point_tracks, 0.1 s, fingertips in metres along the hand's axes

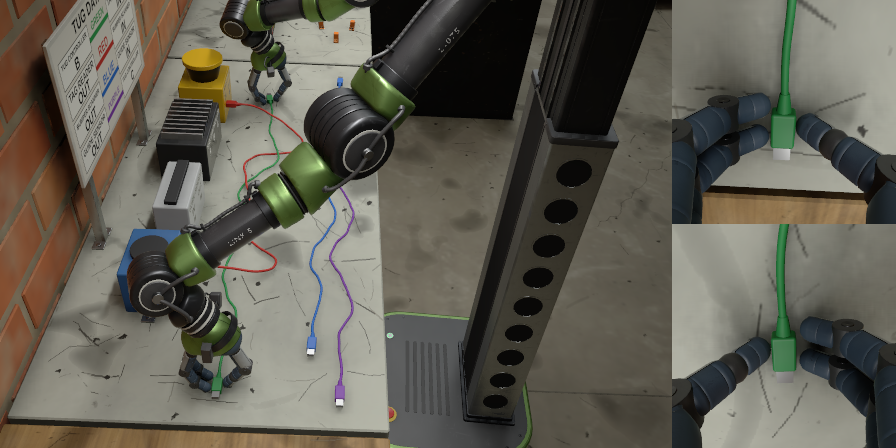R -175 -335 1739, -4 75 67, -97 13 -20, 18, tips 0 -18 144, 12 19 145, -12 17 145. L -193 255 1074, -4 75 66, 100 6 0, 17, tips 0 17 143, 12 -17 145, -12 -17 145. Base. Camera 925, 4 -75 -66
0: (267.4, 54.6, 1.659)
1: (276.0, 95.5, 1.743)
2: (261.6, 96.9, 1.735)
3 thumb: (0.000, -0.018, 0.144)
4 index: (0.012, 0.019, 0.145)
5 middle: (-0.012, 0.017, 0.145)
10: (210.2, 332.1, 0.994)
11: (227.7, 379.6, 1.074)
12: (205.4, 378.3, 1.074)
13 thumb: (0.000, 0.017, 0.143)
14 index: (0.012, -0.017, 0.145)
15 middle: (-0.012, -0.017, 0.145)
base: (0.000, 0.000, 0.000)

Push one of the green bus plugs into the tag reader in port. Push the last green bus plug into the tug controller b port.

0: (267.0, 54.8, 1.659)
1: (272.3, 96.0, 1.741)
2: (264.8, 96.7, 1.737)
3 thumb: (0.000, 0.003, 0.134)
4 index: (0.012, 0.002, 0.139)
5 middle: (-0.012, 0.000, 0.139)
10: (210.3, 332.7, 0.995)
11: (222.9, 379.8, 1.074)
12: (210.6, 379.1, 1.074)
13 thumb: (0.000, -0.003, 0.134)
14 index: (0.012, -0.001, 0.139)
15 middle: (-0.012, 0.000, 0.139)
